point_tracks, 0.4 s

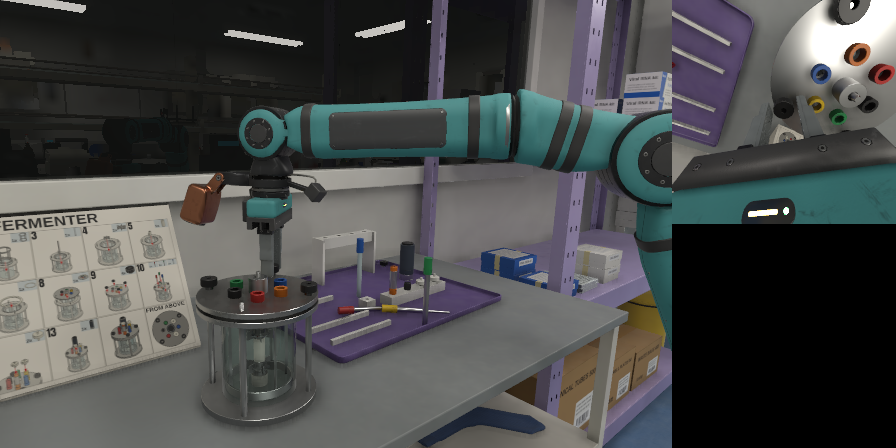R -111 72 790, -2 98 19, -16 18 -97, 34. Base. Camera 1212, 2 -98 -19
0: (269.6, 195.5, 0.767)
1: (274.8, 260.5, 0.816)
2: (265.6, 269.0, 0.763)
base: (0.000, 0.000, 0.000)

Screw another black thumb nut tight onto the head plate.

0: (270.0, 195.8, 0.767)
1: (260.1, 261.9, 0.807)
2: (281.2, 268.1, 0.773)
